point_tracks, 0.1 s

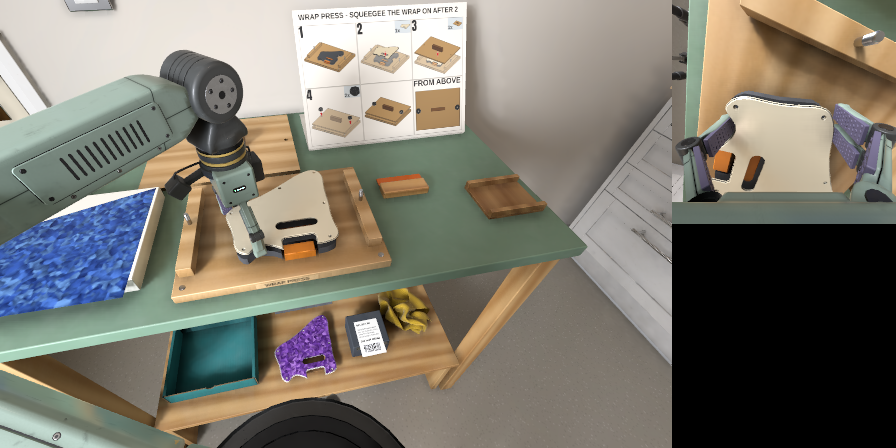R -156 9 541, 0 69 72, -54 -61 58, 113. Base. Head -11 46. Camera 431, 0 -69 -72
0: (228.4, 172.6, 0.454)
1: (260.5, 253.6, 0.502)
2: (232.4, 206.0, 0.580)
base: (0.000, 0.000, 0.000)
head: (-0.197, 0.804)

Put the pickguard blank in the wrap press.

0: (229.4, 178.2, 0.458)
1: (258.9, 254.7, 0.511)
2: (234.7, 212.8, 0.579)
